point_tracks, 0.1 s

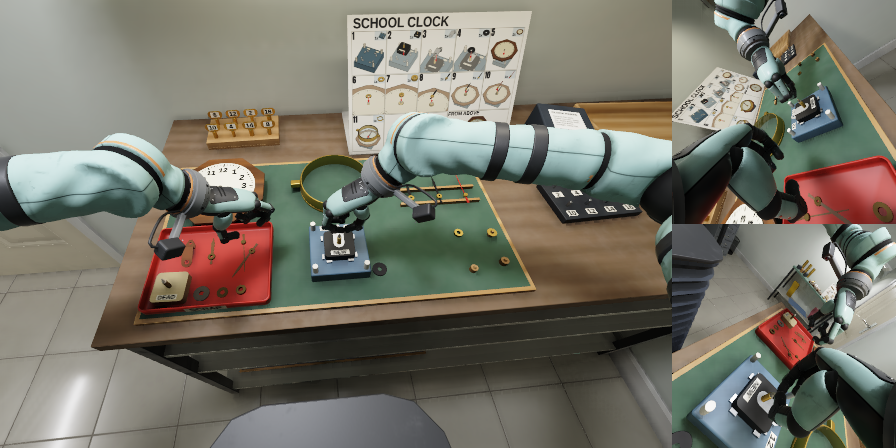R 12 12 519, -2 58 81, -100 5 -6, 0, tips 15 32 91, 16 43 91, 5 37 62. L -146 13 496, -1 58 82, -82 47 -34, 18, tips 14 -18 90, 14 -61 91, 5 -37 62. Base. Head -5 46. Camera 521, 1 -58 -81
0: (345.5, 182.7, 0.421)
1: (347.8, 229.8, 0.520)
2: (336.4, 230.4, 0.518)
3: (0.015, 0.032, 0.091)
4: (0.016, 0.043, 0.091)
5: (0.005, 0.037, 0.062)
10: (227.1, 180.9, 0.398)
11: (237.5, 236.0, 0.489)
12: (258.3, 225.1, 0.502)
13: (0.014, -0.018, 0.090)
14: (0.014, -0.061, 0.091)
15: (0.005, -0.037, 0.062)
base: (0.000, 0.000, 0.000)
head: (-0.086, 0.801)

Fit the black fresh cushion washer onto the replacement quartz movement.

0: (356.8, 184.6, 0.417)
1: (357.0, 232.6, 0.514)
2: (345.4, 231.3, 0.516)
3: (0.015, 0.037, 0.091)
4: (0.016, 0.042, 0.091)
5: (0.005, 0.037, 0.063)
10: (227.5, 180.9, 0.397)
11: (237.6, 236.1, 0.489)
12: (258.6, 225.2, 0.502)
13: (0.013, -0.018, 0.091)
14: (0.013, -0.061, 0.092)
